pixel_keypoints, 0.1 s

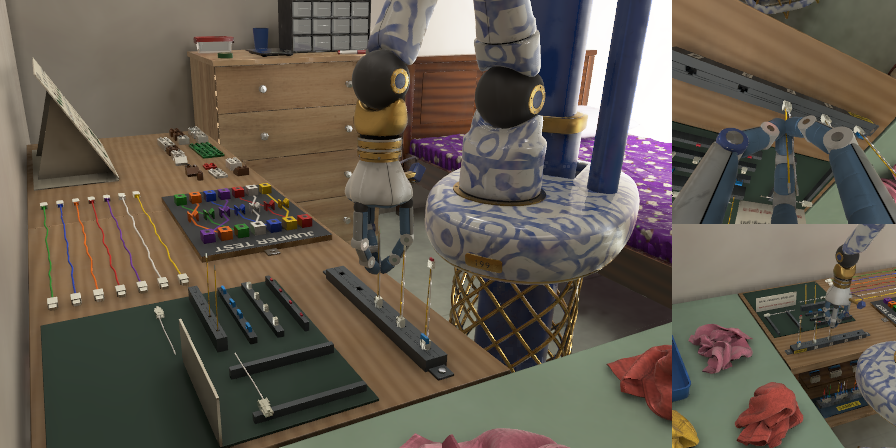R 58 54 846, 0 96 29, 32 27 -91, 0, tips 0 -5 147, 7 5 146, -6 4 146. Camera 430, 1 -93 -36

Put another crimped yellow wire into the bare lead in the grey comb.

R541426497t500503499i495498497m505498497
